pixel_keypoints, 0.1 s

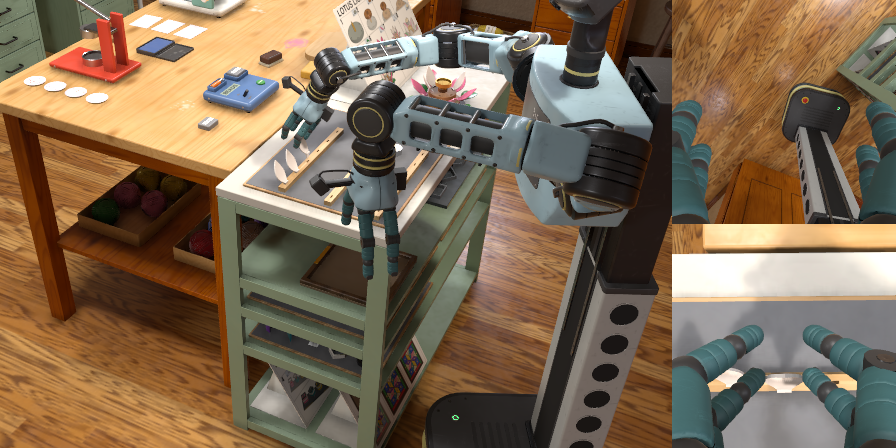R -98 -217 1947, -41 61 68, 43 -52 73, 27, tips 19 -22 131, 19 21 131, -19 22 131, -19 -23 131. L 49 26 1205, -3 81 59, -23 -58 78, 112, tips 19 66 131, 19 -66 131, -19 -66 131, -19 66 131. Base. Camera 1918, 3 -81 -59

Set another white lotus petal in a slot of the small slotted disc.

R478306496454366495465352498t500500500i500501500m500497499r500502500 L536425500520487500543565500 B500500500
